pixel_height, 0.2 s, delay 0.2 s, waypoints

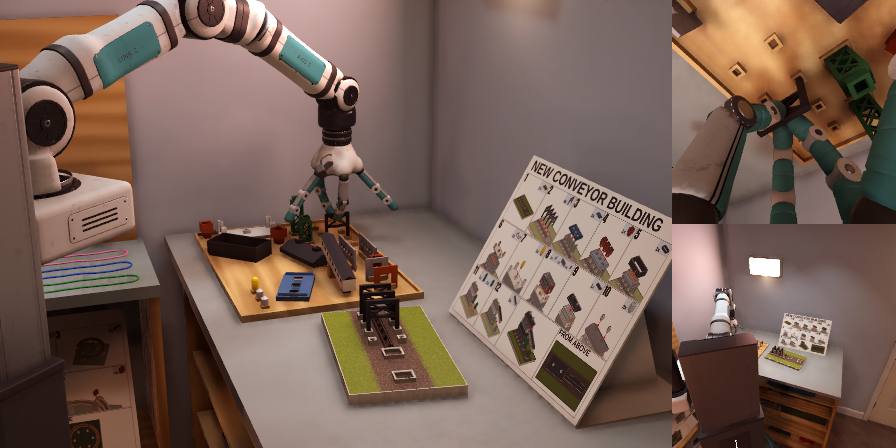R -9 593 1957, -2 100 7, -30 -7 95, 5, tips 0 -11 147, 111 -36 131, 7 8 147, -7 8 147, -112 -36 130. Base. Camera 661, -1 30 95, 100 2 0

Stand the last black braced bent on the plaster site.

R336204083500501500495t500506498i493502506m496496498r503497498l507502506 B500500500
